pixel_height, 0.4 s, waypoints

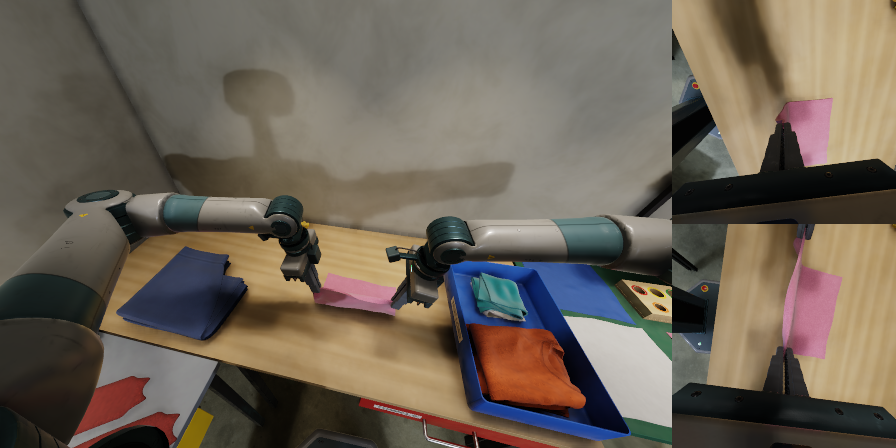R 161 546 315, -18 98 8, 20 -5 98, 4. L -57 547 364, 19 98 0, 20 -4 98, 3. Base. Camera 675, 0 65 76, 100 0 0

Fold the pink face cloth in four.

R397293123474506502496 L322273123477506509497 B500500500
